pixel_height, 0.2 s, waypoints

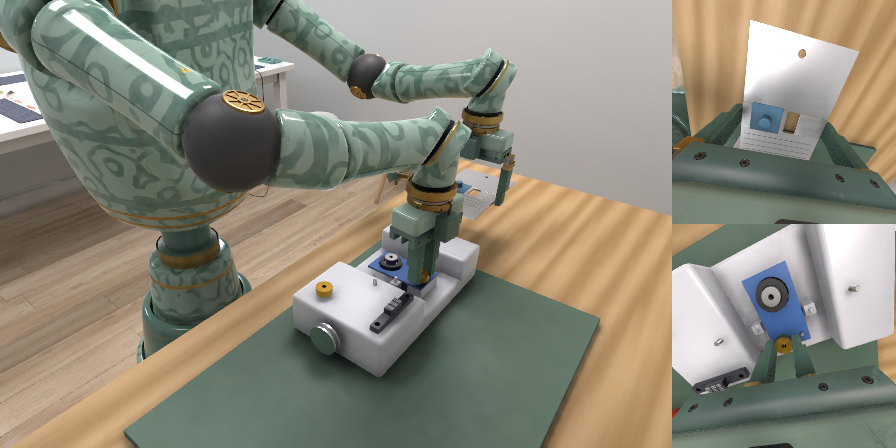R 133 429 585, 0 100 0, 74 0 67, 22. L 256 395 801, 0 100 0, 78 0 -62, 106. Base. Camera 513, 0 51 86, 100 0 0

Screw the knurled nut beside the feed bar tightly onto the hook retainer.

R420270084500501500489 L469188119501500500489 B500500500
